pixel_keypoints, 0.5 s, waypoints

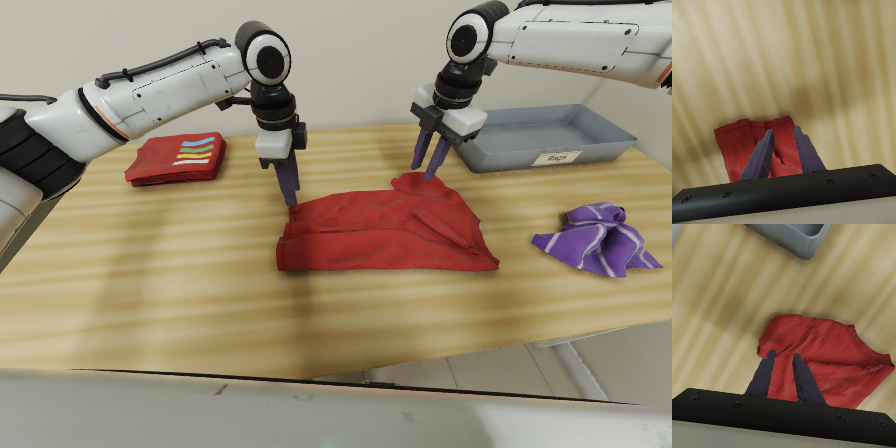R 205 -129 539, 3 53 85, 49 73 -48, 32. L -97 -70 511, 0 60 80, 4 -80 60, 36. Base. Head 3 53. Camera 436, 0 -61 -80

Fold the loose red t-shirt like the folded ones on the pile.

R604339519579391525593416526 L446382500 B500500500 E500499
